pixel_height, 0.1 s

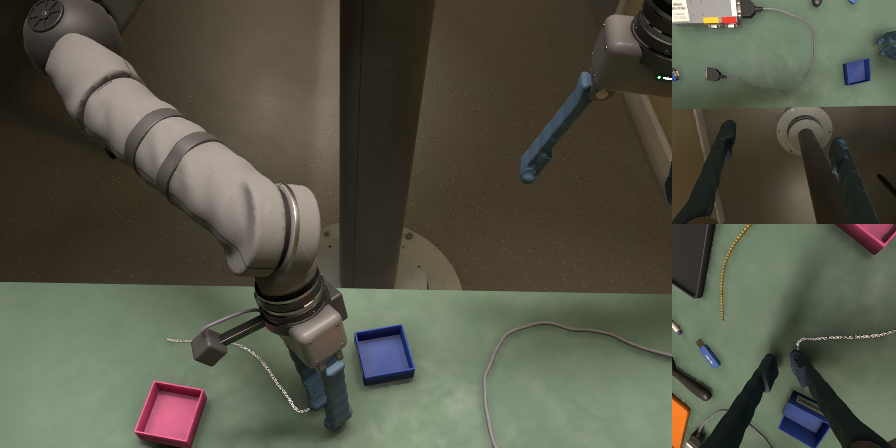R -10 655 249, 20 94 -28, -56 34 75, 17. L 259 435 392, 0 100 0, -98 0 21, 124. Camera 675, 0 79 61, 100 0 0

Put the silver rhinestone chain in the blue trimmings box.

R319365019501474499501 L601176241
